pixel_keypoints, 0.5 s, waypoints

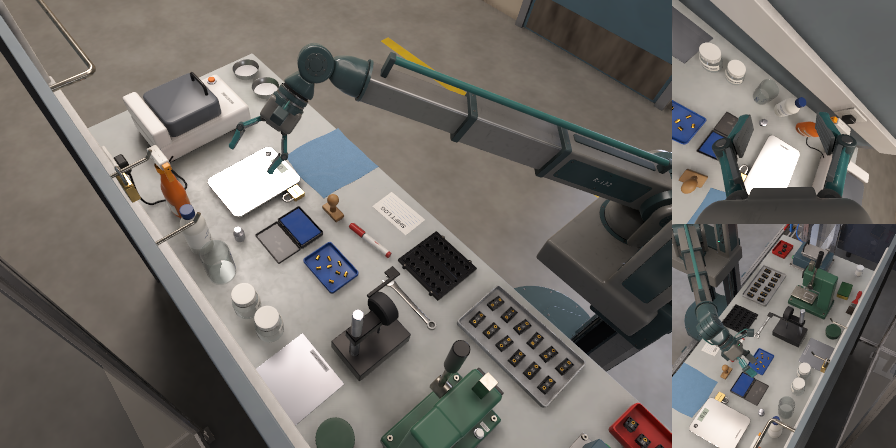R -173 -138 969, -58 76 29, -81 -53 -25, 79. Base. Camera 1042, 0 -56 -83

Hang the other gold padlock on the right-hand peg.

R449346593459410638418411625 B500500500
